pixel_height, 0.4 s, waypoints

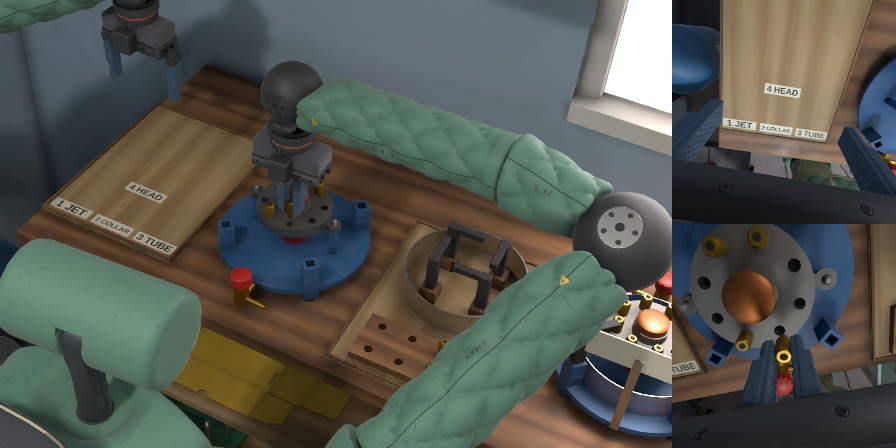R -26 1043 1148, 0 100 0, 88 0 -47, 14. L -270 966 1348, 0 100 0, 86 0 -52, 110. Camera 1188, 3 69 73, 100 -4 0

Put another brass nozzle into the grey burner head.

R289205135501500500486 L144080222
